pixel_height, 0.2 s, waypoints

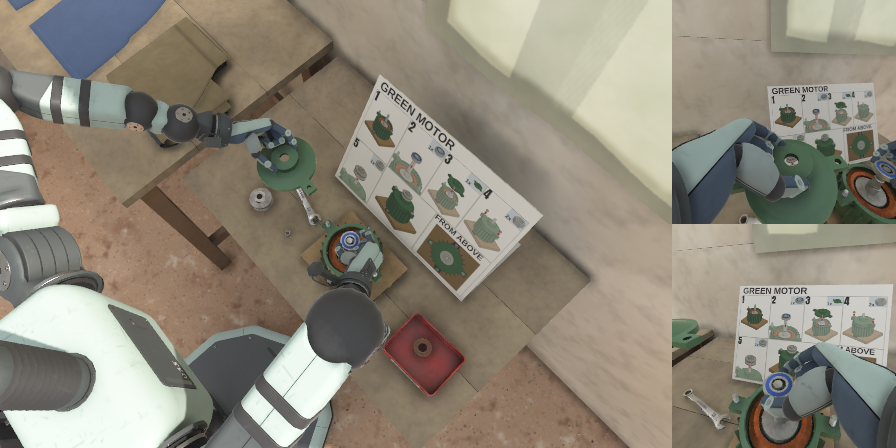R -48 962 314, -41 64 64, 84 0 54, 21, tips 13 16 104, 12 61 105, 5 38 53, -9 36 47. L -174 888 466, 58 64 -51, -65 -1 -76, 30, tips 11 -10 104, 12 -68 105, 5 -38 53, -9 -36 47. Base. Camera 1136, -7 94 34, 100 8 0

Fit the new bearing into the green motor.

R349243154500500500485t501514497i502486497m500500501r500500501 L282155249500500500485t505458485i509547478m500500500r500500500 B500500500
